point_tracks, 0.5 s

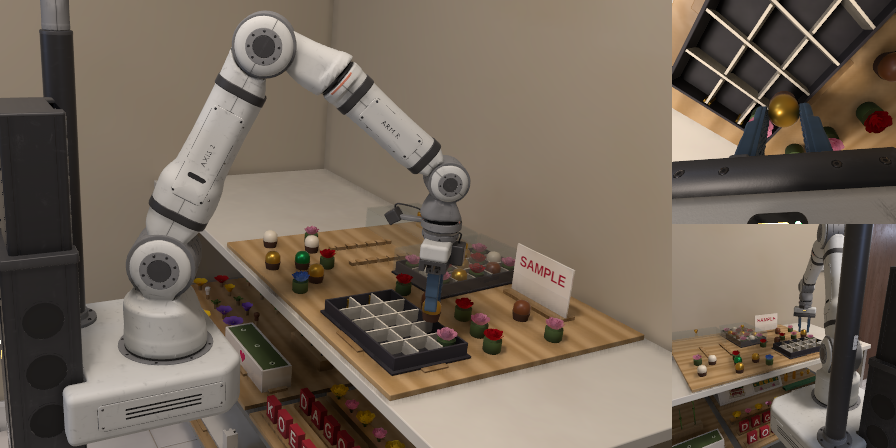R 173 136 1322, -6 95 32, 30 -29 91, 32. Base. Camera 1404, 6 -95 -31
0: (439.0, 235.7, 1.284)
1: (429.5, 304.8, 1.298)
2: (434.6, 293.6, 1.346)
base: (0.000, 0.000, 0.000)

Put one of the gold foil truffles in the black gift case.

0: (436.9, 256.1, 1.295)
1: (427.8, 324.0, 1.311)
2: (432.6, 313.1, 1.355)
